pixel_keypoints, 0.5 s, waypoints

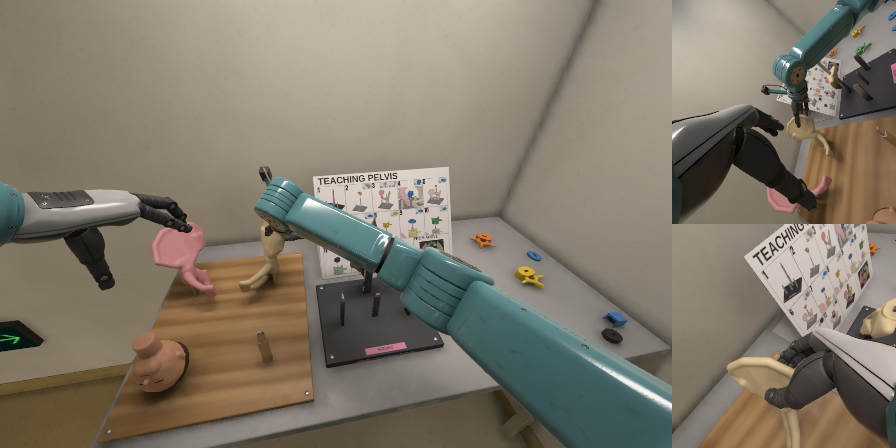R -146 25 611, -66 30 68, 74 13 66, 34, tips 15 22 125, 24 71 125, 7 71 126. L -276 40 352, -4 59 81, -57 65 -50, 96, tips 15 12 123, 21 -106 124, 4 -106 125. Base. Head -10 35. Camera 534, 0 -82 -57

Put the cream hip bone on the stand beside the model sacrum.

R464495526432516535443517511t501517496i499490499m499491498 L245455499
